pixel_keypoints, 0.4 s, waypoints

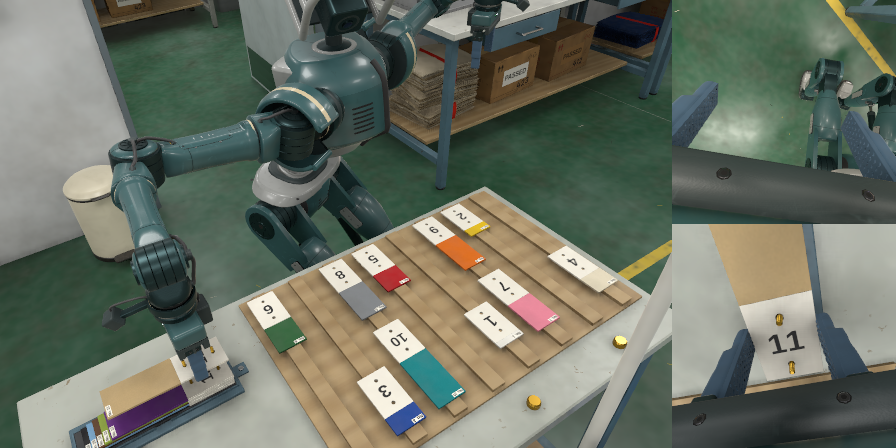R -229 216 837, 4 77 63, -53 -52 67, 55. L 388 -450 1386, 7 77 64, -47 59 -66, 110. Base. Camera 1570, -6 -77 -63

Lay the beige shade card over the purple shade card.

R346648531369739533356698524 L649177500
